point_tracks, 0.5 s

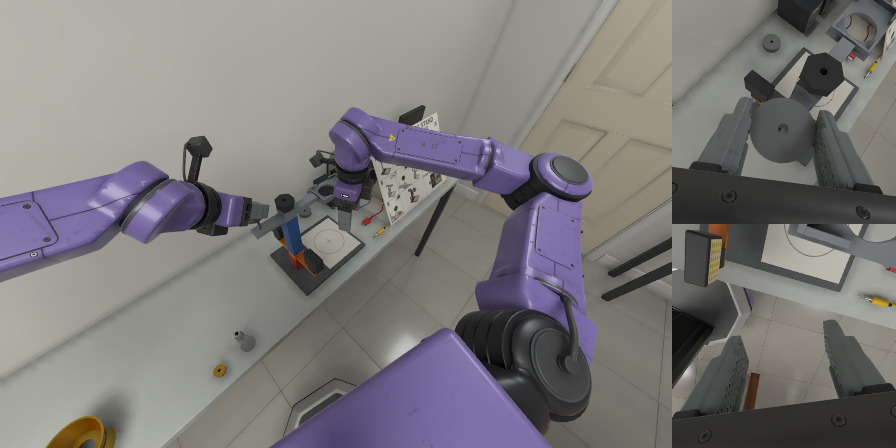R 34 -21 559, 0 65 76, 34 -71 61, 65. L -177 -32 463, 20 -4 98, 96 21 -19, 52. Base. Camera 658, 0 -66 -75
0: (351.1, 175.6, 0.468)
1: (343.1, 226.9, 0.533)
2: (353.4, 203.5, 0.585)
10: (204.5, 205.0, 0.345)
11: (264.7, 210.8, 0.456)
12: (233.9, 204.1, 0.469)
base: (0.000, 0.000, 0.000)

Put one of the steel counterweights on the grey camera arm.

0: (351.1, 175.6, 0.467)
1: (343.0, 227.1, 0.532)
2: (353.3, 203.6, 0.584)
10: (212.3, 209.3, 0.364)
11: (266.2, 212.9, 0.476)
12: (240.7, 207.2, 0.487)
